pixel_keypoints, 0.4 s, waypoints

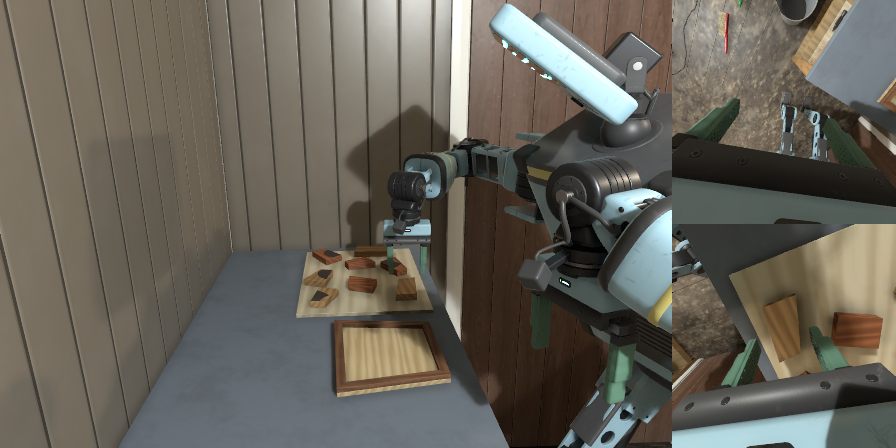R 174 111 1256, 4 96 28, -99 1 11, 65. L 282 164 605, 4 96 29, -29 -26 92, 110. Base. Camera 545, -4 -96 -28

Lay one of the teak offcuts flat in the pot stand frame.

R569496506586566505552564508 L745565500 B500500500
